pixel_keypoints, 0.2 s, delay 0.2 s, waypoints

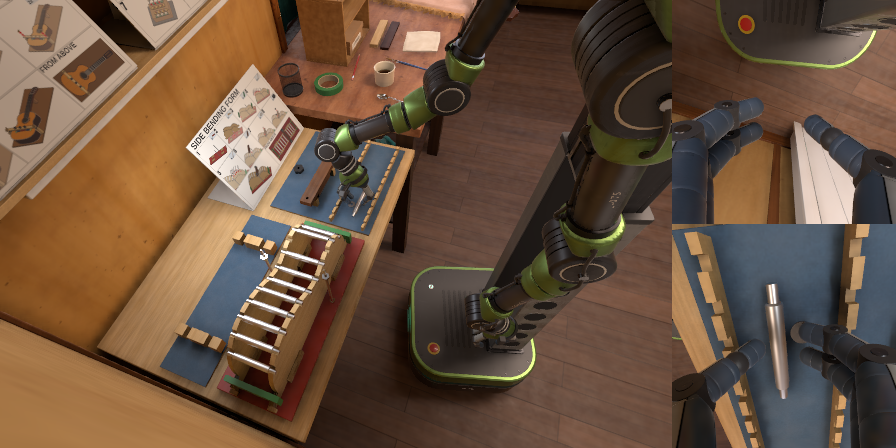R 65 -79 1257, 9 56 83, -92 -27 29, 27, tips 0 -24 145, 12 21 146, -12 20 147. L 455 346 1147, 10 56 82, 99 2 -14, 34, tips 0 26 146, 12 -25 147, -12 -25 147. Base. Camera 1846, -10 -55 -83

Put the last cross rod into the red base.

R518425498525463499513459497t500502500i500500500m500500500 L662652500662674499640672500t500500500i500500500m500500500 B499500500
